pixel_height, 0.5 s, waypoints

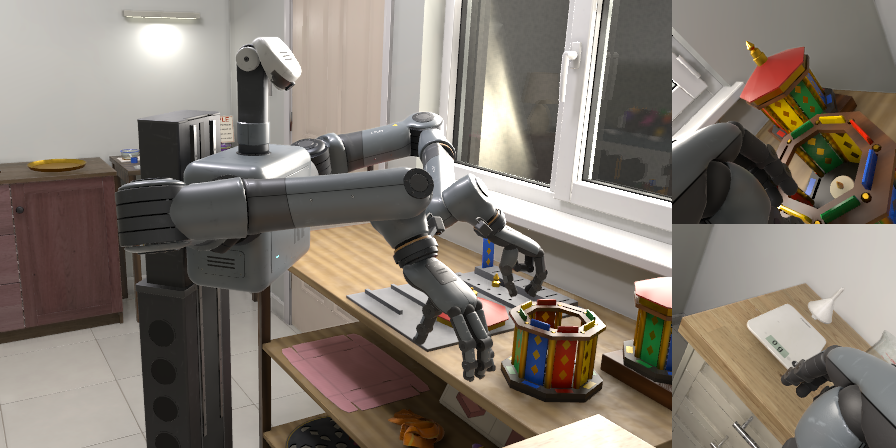R 175 439 909, 0 100 0, 66 0 -75, 96, tips 17 -13 122, 29 106 123, 6 107 125, -18 107 121. L 382 485 1288, 8 100 -1, -99 8 -9, 19, tips 17 -29 124, 25 -64 125, 6 -64 125, -13 -40 66. Base. Camera 665, 1 27 96, 100 -2 0

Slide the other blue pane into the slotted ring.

R450349227500500500500 L510259184498433503499t500499500i500500500m500500500r500500500 B500500500
